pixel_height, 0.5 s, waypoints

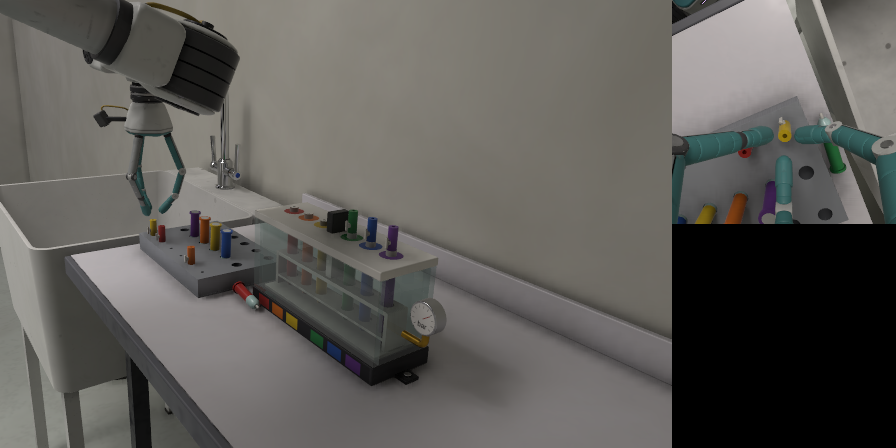R -341 321 1053, 0 100 -1, 27 1 96, 22, tips 0 -17 199, 15 9 200, -15 8 199. Base. Camera 411, 2 30 95, 100 -5 0

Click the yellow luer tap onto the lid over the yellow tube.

R152221062501501499499i499499500m501500500 B500500500
